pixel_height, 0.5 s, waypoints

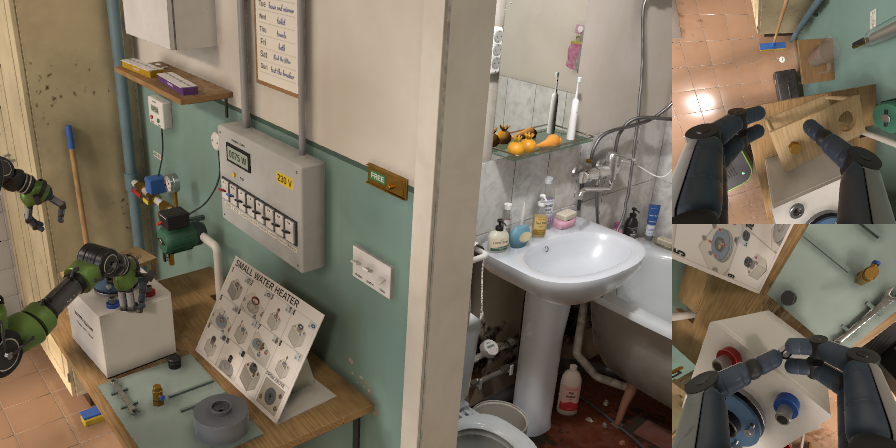R -507 989 1721, 19 95 25, -20 28 -94, 2, tips 0 -10 129, 12 10 130, -12 7 130. L -866 911 2089, 11 94 33, 91 -22 35, 42, tips 0 30 146, 12 -28 146, -12 -29 147. Base. Camera 1207, 0 40 92, 100 -1 0

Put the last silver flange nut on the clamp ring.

R122264261454471518499t500500500i500499500m500500500 L049221296500500500501t500500499i500500500m500500500 B500500500
